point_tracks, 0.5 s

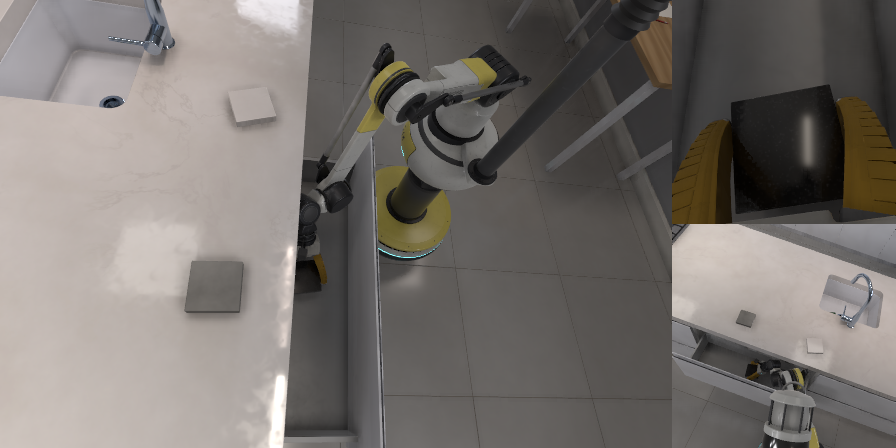R -98 186 1090, -4 87 48, -98 7 -21, 96. Camera 1127, 15 -42 -90
0: (303.2, 250.6, 1.032)
1: (321.8, 281.0, 1.102)
2: (284.7, 285.1, 1.077)

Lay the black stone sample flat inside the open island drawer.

0: (297.5, 235.3, 1.087)
1: (313.4, 265.0, 1.157)
2: (282.5, 268.2, 1.136)
